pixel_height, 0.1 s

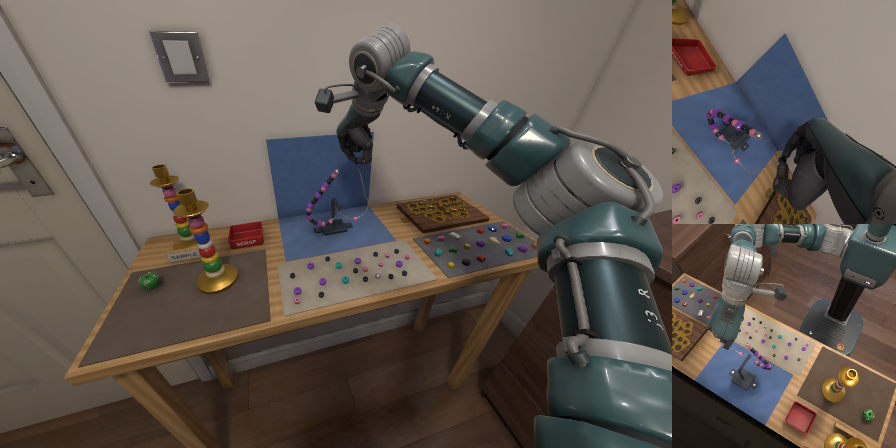R 53 194 543, 27 96 7, -52 8 85, 1, tips 18 34 106, 18 57 108, 7 44 67, -10 42 60, -21 40 54. Base. Head -18 33. Camera 401, 0 55 83, 100 0 0

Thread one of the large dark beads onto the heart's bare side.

R358163206500500500499t500502499i500498499m500500500r500500500l500500500 B500500500
